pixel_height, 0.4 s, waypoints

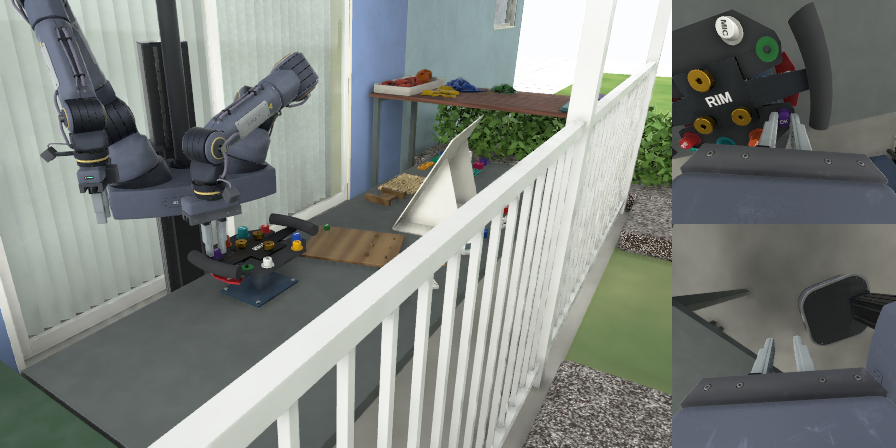R -523 438 1085, 0 100 0, -20 0 98, 27. L -255 479 999, 0 100 -1, -81 0 -59, 17. Base. Camera 597, 0 39 92, 100 0 0

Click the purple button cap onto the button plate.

R102215158500500500500 L215250112501500500483 B500500500
